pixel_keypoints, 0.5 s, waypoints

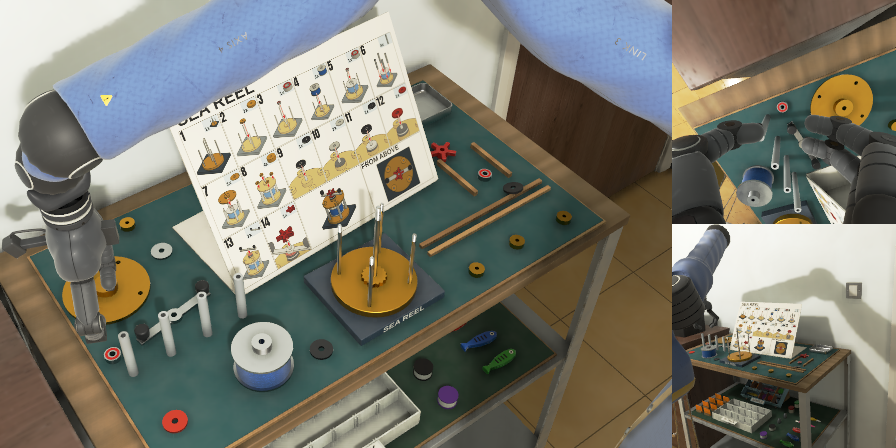R -320 111 1164, 0 69 72, -19 -71 68, 46, tips 0 -35 158, 15 33 160, -15 33 161. Base. Camera 1039, 1 -69 -72

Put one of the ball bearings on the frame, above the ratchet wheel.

R256600558273710554272651554t500499501i500500500m500500500 B500500500
